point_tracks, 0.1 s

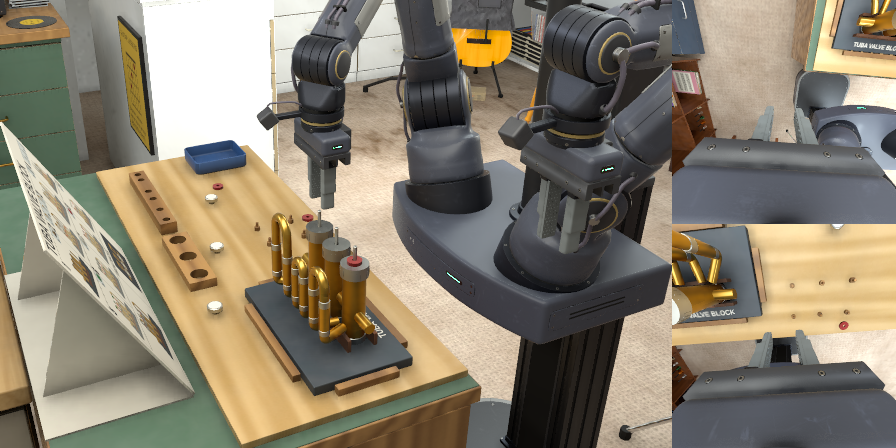R -23 -46 1308, -1 88 48, -44 -43 79, 33. L 256 12 935, 0 87 49, -44 -44 79, 29. Base. Camera 1583, 1 -88 -48
0: (320.5, 124.9, 1.250)
1: (327.7, 201.4, 1.287)
2: (313.7, 188.0, 1.328)
10: (572.2, 136.8, 0.877)
11: (543.5, 223.9, 0.954)
12: (571.3, 243.0, 0.916)
base: (0.000, 0.000, 0.000)

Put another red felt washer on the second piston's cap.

0: (314.9, 127.9, 1.304)
1: (321.9, 201.1, 1.341)
2: (308.6, 188.2, 1.382)
10: (572.2, 136.5, 0.877)
11: (543.5, 223.8, 0.955)
12: (571.3, 242.8, 0.916)
